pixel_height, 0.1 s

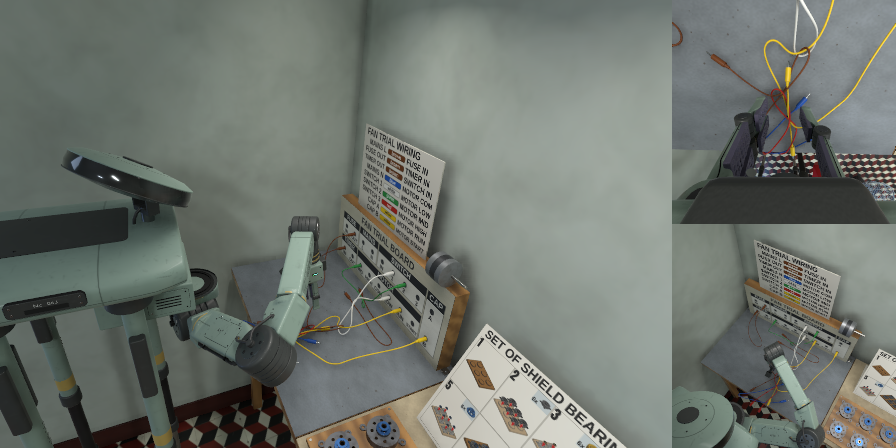R -23 732 917, 11 99 6, 44 1 -90, 41. Base. Camera 867, 3 46 89, 100 -7 0

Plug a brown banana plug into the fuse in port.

R312292133500482500500
